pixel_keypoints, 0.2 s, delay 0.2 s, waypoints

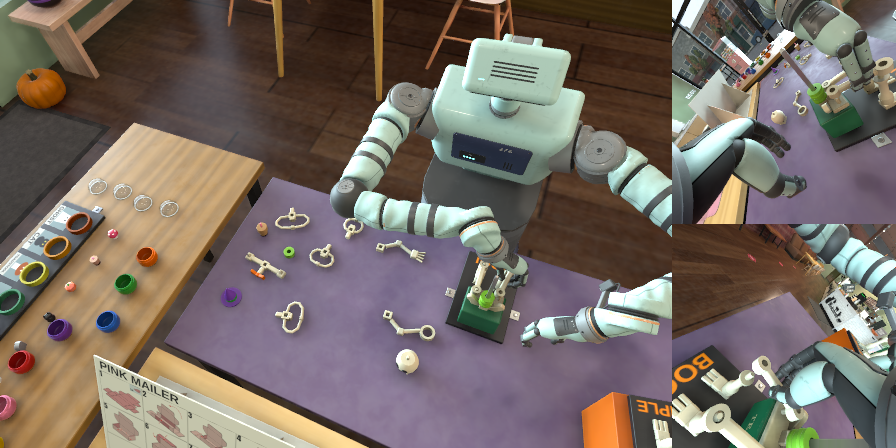R 389 126 1063, 6 56 82, 91 31 -28, 7, tips 14 32 104, 18 53 107, 3 50 107. L 421 238 952, 7 56 83, 100 2 -10, 38, tips 12 -14 104, 18 -65 106, 4 -64 106. Base. Camera 1098, -7 -56 -82

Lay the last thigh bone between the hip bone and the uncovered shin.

R676538505662579501670582502t500514495i500495499m501491497 L722637499719671500687669500t500500500i500500500m500499500 B500500500
